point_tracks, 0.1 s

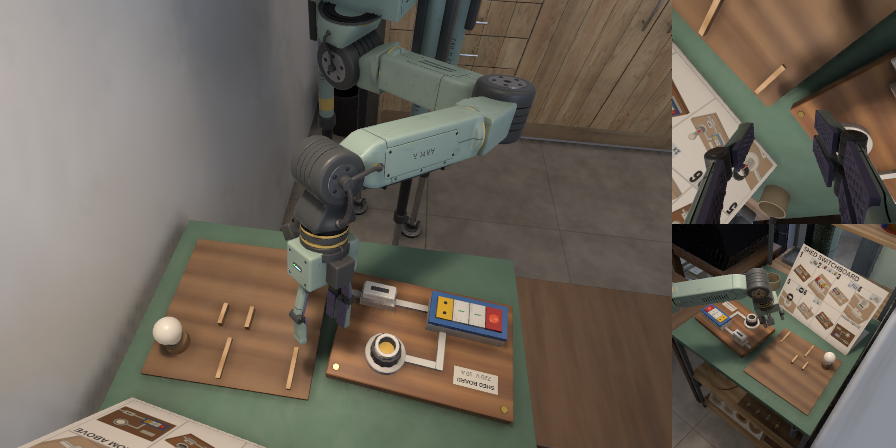R -24 146 598, -6 86 52, 76 -30 57, 58. Base. Camera 1476, -1 -60 -80
0: (322.0, 255.4, 0.537)
1: (297.7, 332.1, 0.576)
2: (338.7, 309.4, 0.621)
base: (0.000, 0.000, 0.000)

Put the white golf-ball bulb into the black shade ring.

0: (292.6, 246.9, 0.552)
1: (273.4, 330.5, 0.571)
2: (302.2, 303.0, 0.635)
